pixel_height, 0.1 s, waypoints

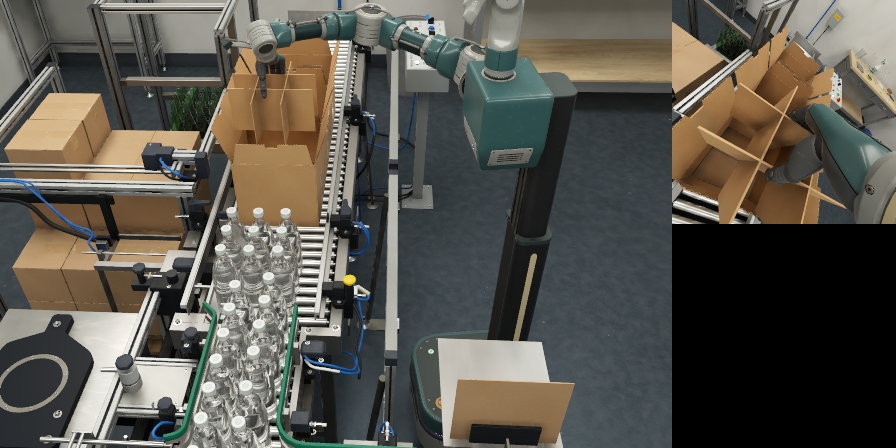R -235 982 1791, -3 100 -5, 7 5 100, 76, tips 16 3 125, 21 94 127, 4 94 125, -13 94 122, -28 95 107. Base. Camera 1436, -2 65 76, 100 3 0

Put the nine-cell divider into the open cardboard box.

R266089444500500500485t499539496i500481501m501486499r501494501l500497501 B500500500
